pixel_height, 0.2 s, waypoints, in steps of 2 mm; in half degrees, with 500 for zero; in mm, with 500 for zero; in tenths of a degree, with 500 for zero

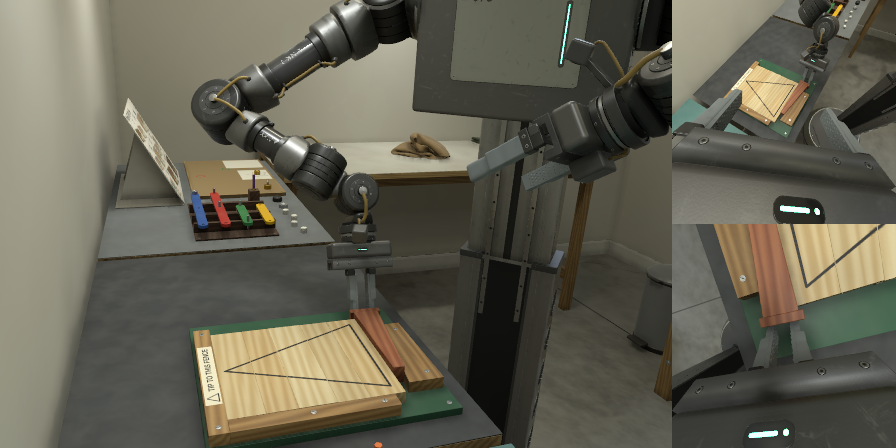R 66 469 932, 9 92 -38, -97 0 -23, 19. L 211 154 670, -62 58 53, 75 22 62, 110. Base. Camera 1361, 1 32 95, 100 -4 0

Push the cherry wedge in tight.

R365313447496501499500 L506173604 B500500500
